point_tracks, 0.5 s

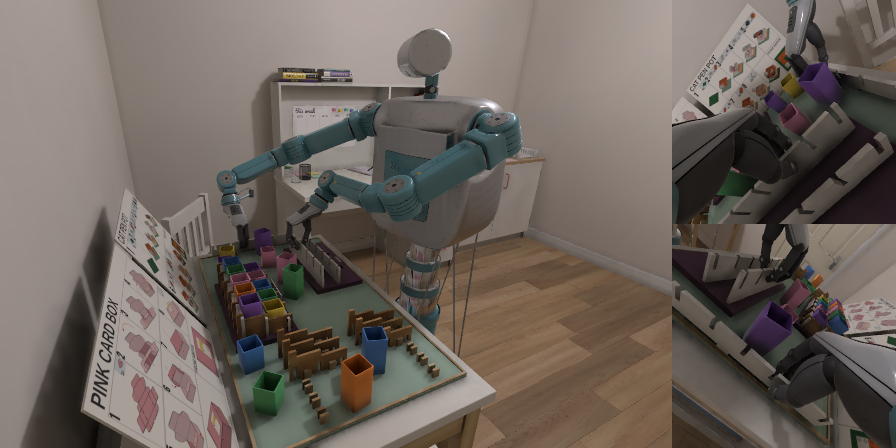R -326 68 1240, -2 93 37, 44 34 -83, 9, tips 16 35 125, 24 57 126, 7 59 125. L -119 66 1150, -2 96 29, 92 -10 39, 6, tips 15 -34 125, 24 -56 126, 6 -56 126. Base. Camera 564, 2 -93 -37
0: (238.4, 209.9, 1.196)
1: (240.2, 240.9, 1.252)
2: (242.0, 244.1, 1.228)
3: (0.016, 0.035, 0.125)
4: (0.024, 0.057, 0.126)
5: (0.007, 0.059, 0.125)
10: (297.7, 207.4, 1.115)
11: (302.0, 243.0, 1.156)
12: (294.2, 244.0, 1.145)
13: (0.015, -0.034, 0.125)
14: (0.024, -0.056, 0.126)
15: (0.006, -0.056, 0.126)
base: (0.000, 0.000, 0.000)

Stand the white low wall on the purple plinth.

0: (238.4, 209.8, 1.196)
1: (240.4, 241.3, 1.249)
2: (241.7, 243.5, 1.232)
3: (0.016, 0.038, 0.124)
4: (0.024, 0.053, 0.125)
5: (0.006, 0.053, 0.125)
10: (306.5, 196.7, 1.041)
11: (313.4, 235.3, 1.081)
12: (298.6, 235.5, 1.074)
13: (0.015, -0.026, 0.125)
14: (0.024, -0.067, 0.125)
15: (0.006, -0.067, 0.125)
